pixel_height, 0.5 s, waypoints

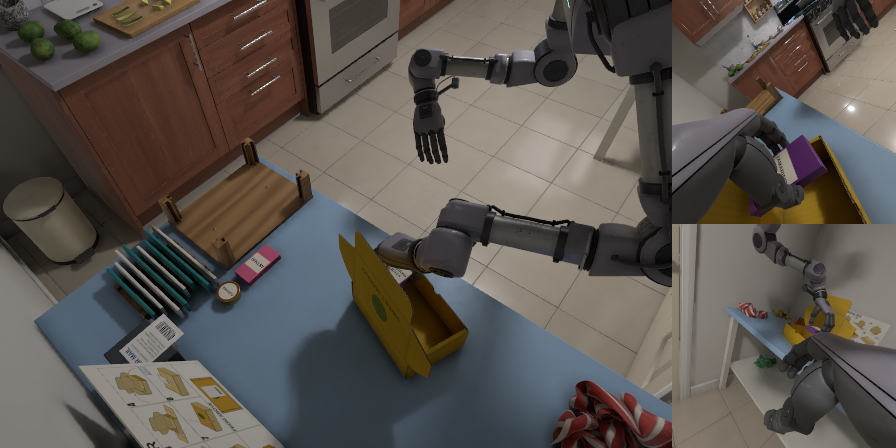R 238 849 925, 27 91 -32, -18 -28 -94, 55, tips 15 12 125, 24 82 125, 5 82 126, -14 82 122, -35 82 109. L 93 835 548, -3 100 4, 61 5 -79, 50, tips 15 -13 124, 23 -78 126, 5 -78 125, -14 -78 121, -34 -73 109. Base. Camera 963, -5 78 63, 100 6 0

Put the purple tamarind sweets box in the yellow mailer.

R441151114500500500501t500500500i500500500m500500500r500500500l500500500 L411302082500496500485t500489499i500506499m500503499r500502500l500500500 B500500500
